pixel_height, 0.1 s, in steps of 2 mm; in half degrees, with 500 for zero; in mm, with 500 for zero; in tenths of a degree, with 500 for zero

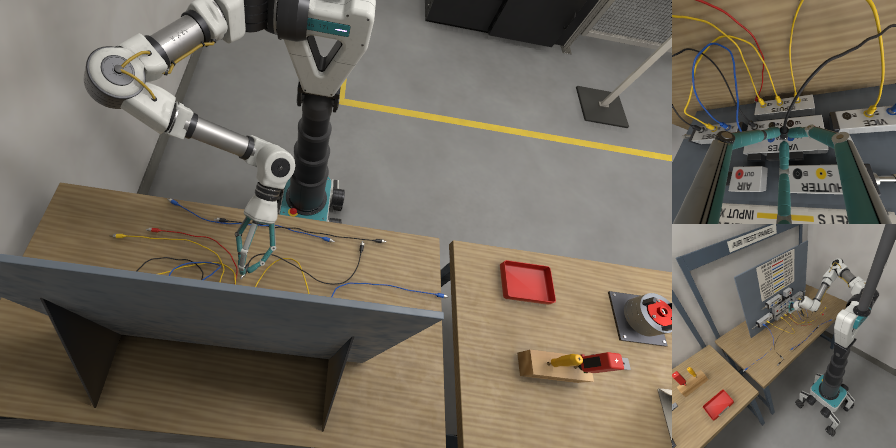R -111 960 330, -23 69 -69, 71 -36 -60, 13, tips 0 -12 200, 10 7 198, -13 8 199. Base. Camera 1964, 12 89 44, 99 -13 0

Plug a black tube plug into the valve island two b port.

R227276486499489500487t500508498i493489496m500500500 B500500500
